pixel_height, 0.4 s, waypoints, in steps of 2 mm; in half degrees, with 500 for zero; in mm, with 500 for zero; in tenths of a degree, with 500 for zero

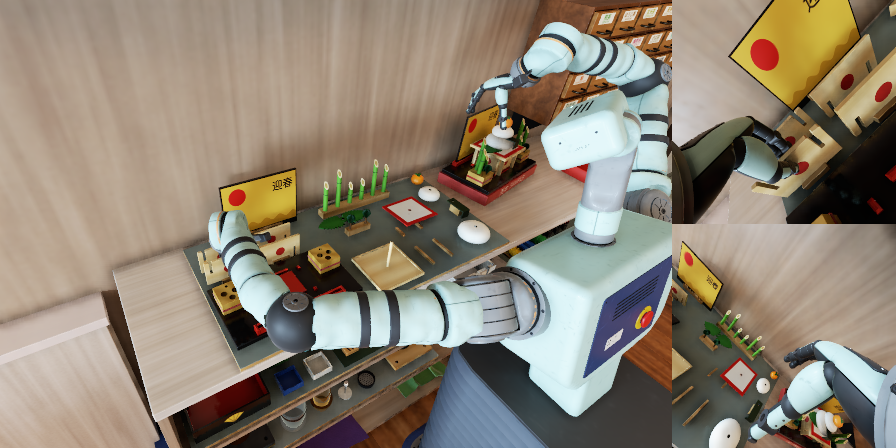R 368 375 895, 0 100 0, -53 0 85, 81, tips 13 -10 103, 18 89 104, 3 90 105. L -232 707 734, -1 100 2, 53 2 -85, 2, tips 13 -32 104, 20 -46 106, 5 -46 105. Base. Camera 1584, 3 62 78, 100 -5 0

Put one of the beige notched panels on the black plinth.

R486116605 L226256444500500500498t501491497i499505498m500504499 B500500500
